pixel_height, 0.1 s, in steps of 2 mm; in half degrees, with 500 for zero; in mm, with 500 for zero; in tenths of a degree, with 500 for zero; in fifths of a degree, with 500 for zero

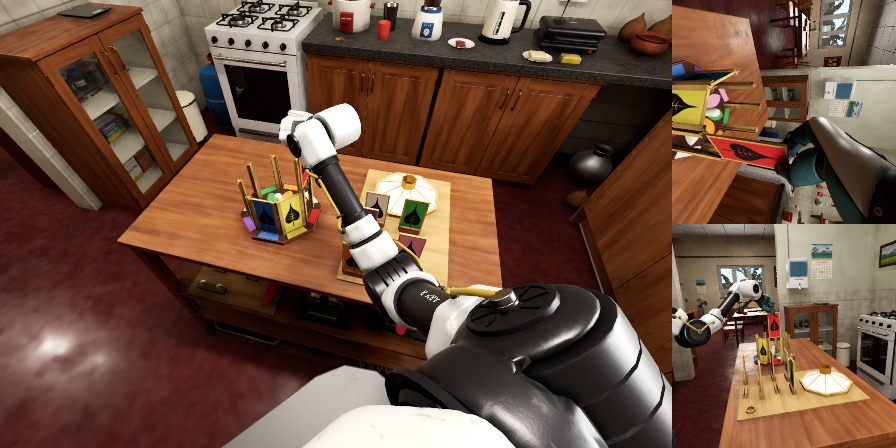R -86 452 648, 8 68 73, -98 -6 17, 0, tips 14 39 125, 23 54 125, 6 53 126, -10 43 56, -22 41 51. Base. Head -35 50. Camera 1542, 0 77 64, 100 0 0

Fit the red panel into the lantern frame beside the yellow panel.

R301143543499500500500t500517494i499493498m500491495r500500500l501499500 B500500500
